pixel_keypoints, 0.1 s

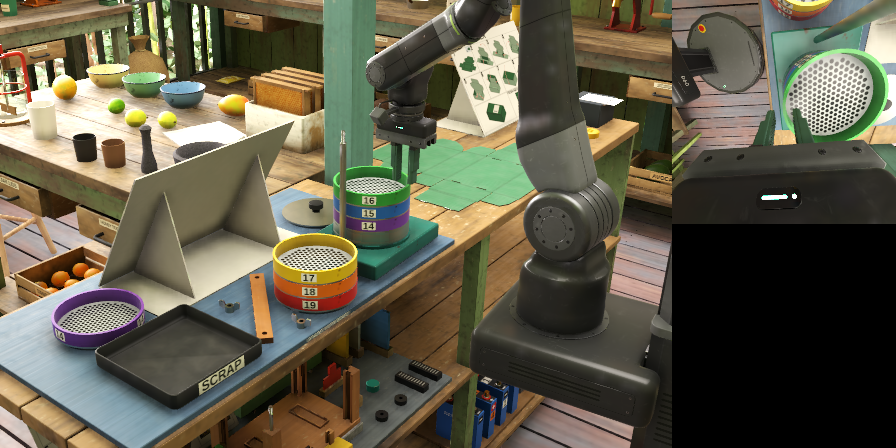R 136 -96 1621, 0 91 42, -81 -25 54, 24. Camera 796, 0 -91 -42

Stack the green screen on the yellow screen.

R568353505
